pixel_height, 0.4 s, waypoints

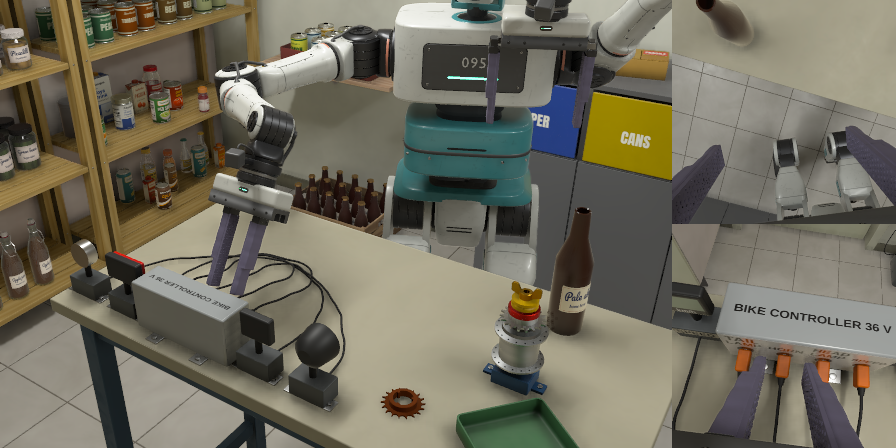R -182 658 993, -29 85 -44, -83 1 56, 38. L 321 444 1156, 0 100 0, -99 0 16, 128. Base. Camera 735, -1 49 87, 100 1 0

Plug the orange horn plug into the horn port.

R235241131501500500539 L532116292 B500500500
